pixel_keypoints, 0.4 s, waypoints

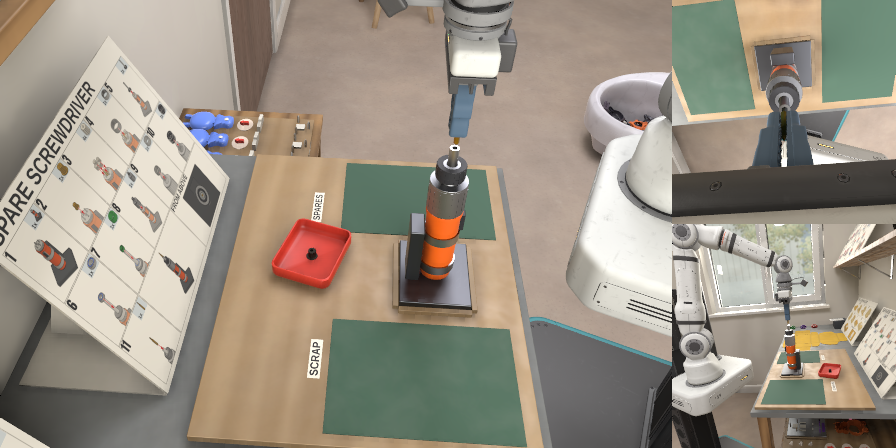R 143 -118 765, 0 72 69, 8 -69 72, 5. Camera 734, 1 -72 -70

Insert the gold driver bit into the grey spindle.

R636210504621359506620344502
